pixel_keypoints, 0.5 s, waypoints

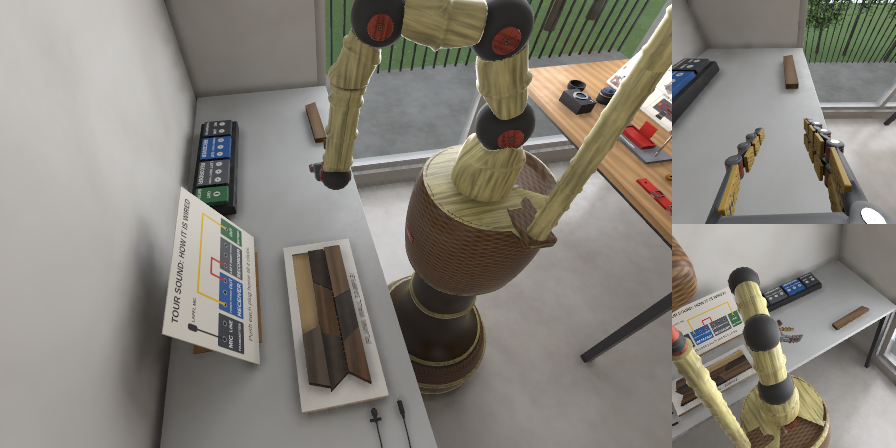R -43 -203 1264, -15 -25 96, 98 -17 11, 64. Base. Camera 960, 0 -64 -77

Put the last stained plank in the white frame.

R485363609471364599493359599 B500500500
